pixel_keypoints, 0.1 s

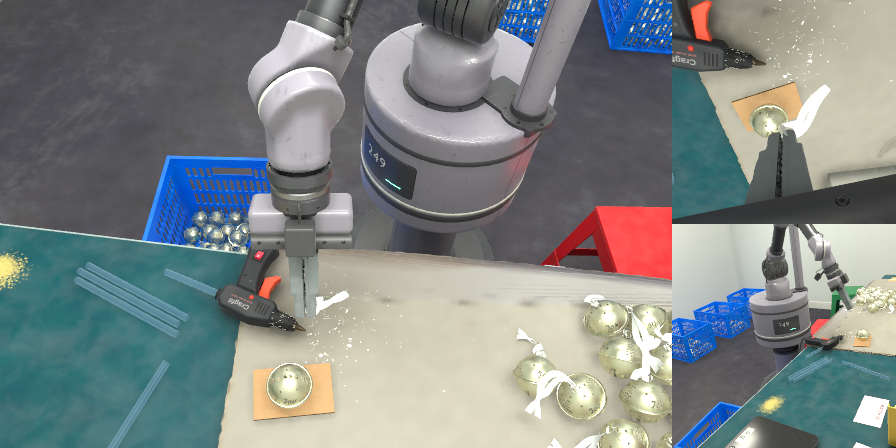R -37 99 658, 1 86 52, 100 -1 0, 2. Camera 744, 0 -58 -81

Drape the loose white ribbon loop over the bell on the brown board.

R449527474443653474465653475
